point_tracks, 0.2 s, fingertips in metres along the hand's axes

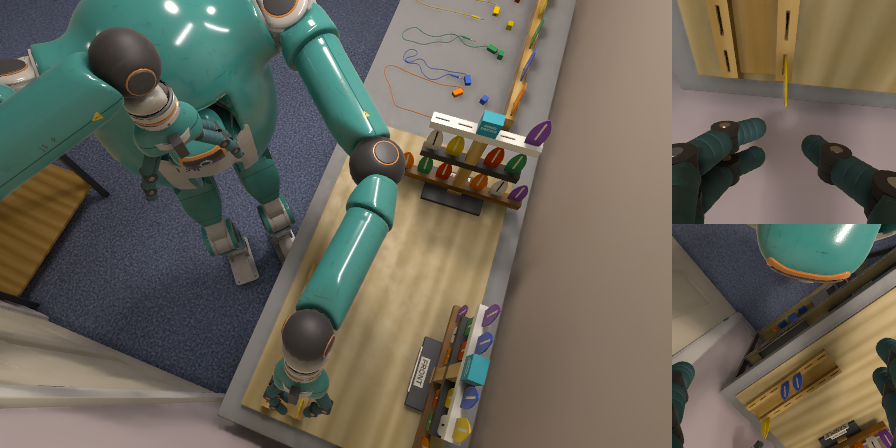R -225 -87 688, 1 37 93, 82 -53 21, 126, tips 0 -75 146, 12 74 147, -12 74 147. L -69 322 767, -13 71 69, 95 29 -12, 25, tips 0 21 145, 12 -21 147, -12 -21 146. Base. Camera 985, -1 -37 -93
0: (164.2, 124.0, 0.576)
1: (150.4, 192.2, 0.673)
2: (232.4, 145.2, 0.703)
3 thumb: (0.000, -0.075, 0.146)
4 index: (0.012, 0.074, 0.147)
5 middle: (-0.012, 0.074, 0.147)
10: (301.0, 373.3, 0.685)
11: (308.1, 410.1, 0.765)
12: (283.9, 401.4, 0.770)
13 thumb: (0.000, 0.021, 0.145)
14 index: (0.012, -0.021, 0.147)
15 middle: (-0.012, -0.021, 0.146)
base: (0.000, 0.000, 0.000)

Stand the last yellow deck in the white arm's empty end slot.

0: (164.7, 123.7, 0.576)
1: (150.8, 191.9, 0.673)
2: (232.8, 144.9, 0.703)
10: (302.2, 375.1, 0.702)
11: (308.1, 411.8, 0.781)
12: (284.5, 403.1, 0.786)
13 thumb: (0.000, 0.022, 0.145)
